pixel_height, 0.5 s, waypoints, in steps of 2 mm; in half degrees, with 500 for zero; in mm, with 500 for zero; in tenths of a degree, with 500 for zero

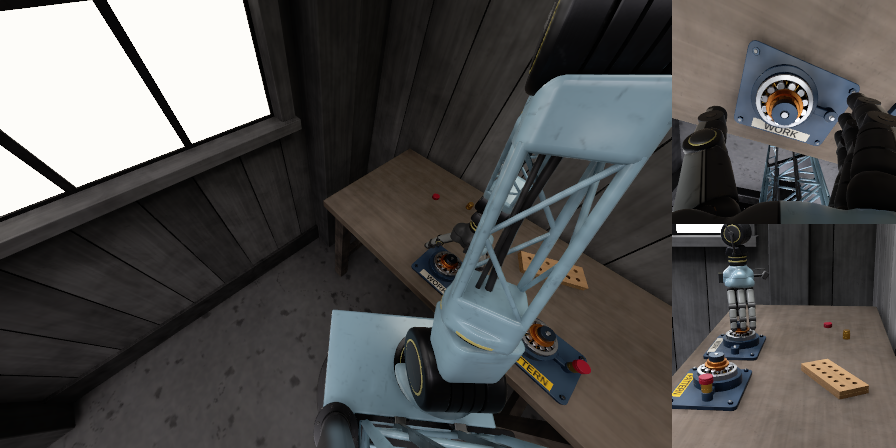R 427 725 380, 0 100 0, 84 0 -54, 152, tips 0 -92 177, 30 91 178, 0 88 179, -30 91 178. Base. Camera 1689, 0 81 58, 100 0 0

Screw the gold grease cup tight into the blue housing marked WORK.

R458246494500486500479t500513499i500484501m500486499r500485500 B500500500
